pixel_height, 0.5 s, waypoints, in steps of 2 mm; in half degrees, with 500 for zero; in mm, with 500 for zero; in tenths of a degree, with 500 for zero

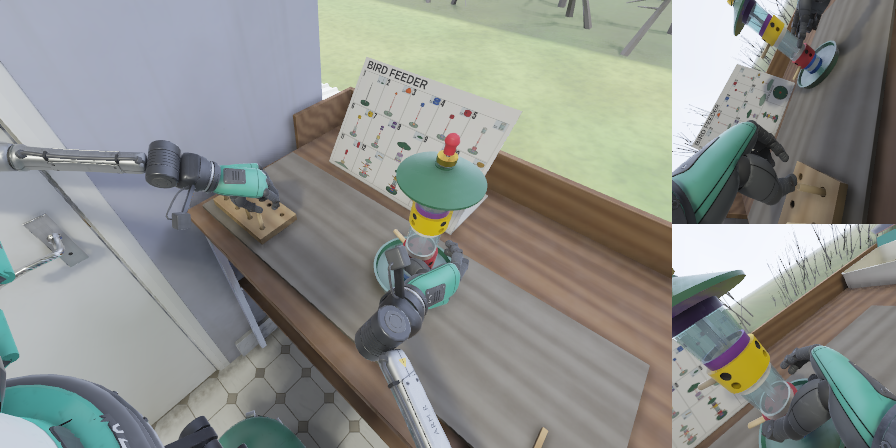R 159 472 358, 0 39 92, 100 0 0, 76, tips 15 1 124, 24 92 125, 6 92 125, -10 41 66, -21 39 60. L -161 494 496, 17 93 33, -97 21 -9, 9, tips 15 -30 124, 15 -64 125, 6 -44 74, -10 -40 66, -21 -39 60. Base. Camera 1538, -1 74 67, 100 1 0

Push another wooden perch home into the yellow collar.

R422235537500535500501i500500500m500500500r500500499l500500500 L258218502513504505501t500500500i500500500m500500500r500500500l500500500 B500500500
